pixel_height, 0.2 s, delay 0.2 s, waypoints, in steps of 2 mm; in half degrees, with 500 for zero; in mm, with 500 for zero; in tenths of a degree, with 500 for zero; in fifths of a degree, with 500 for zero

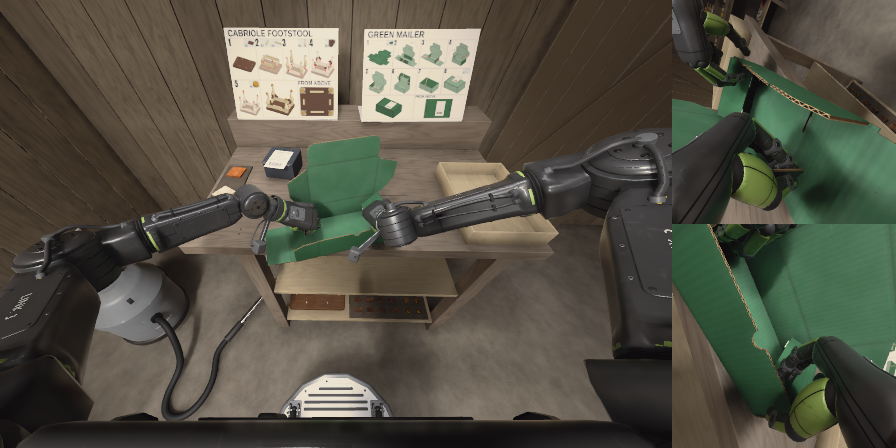R 130 488 413, 39 88 28, -48 -6 87, 35, tips 15 23 124, 23 70 125, 7 76 127, -10 41 66, -21 39 59. L -84 531 445, 2 90 44, -100 0 3, 0, tips 14 -33 124, 22 -44 123, 5 -46 122, -10 -44 56, -22 -42 51. Base. Head 0 49. Camera 1410, 0 75 66, 100 0 0

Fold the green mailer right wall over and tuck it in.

R383228457494487503510t500497500i500503500m500511502r500500500l499500499 L307232433497500500500t507461478i495516491m499512492r500501501l501501500 B500500500 E500499
